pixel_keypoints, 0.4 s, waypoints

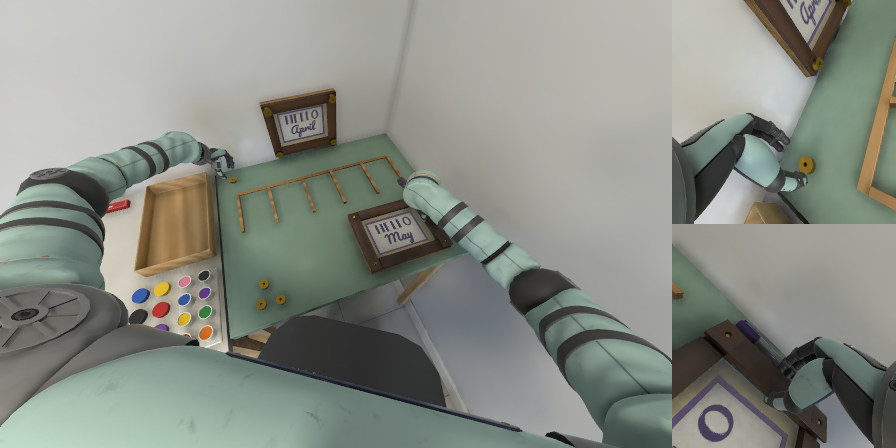R 292 -21 690, 2 53 85, 96 -26 14, 27, tips 12 19 104, 17 58 105, 3 59 105. L -379 -185 783, 1 54 84, -15 84 -53, 42, tips 13 -12 104, 18 -67 106, 3 -67 105. Base. Head 12 53. Camera 615, -1 -54 -84

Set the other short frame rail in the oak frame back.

R608450504589491502598488499t501514497i500491498m500495499 L375377500387431496396408503t500500500i500499500m500500500 B500500500
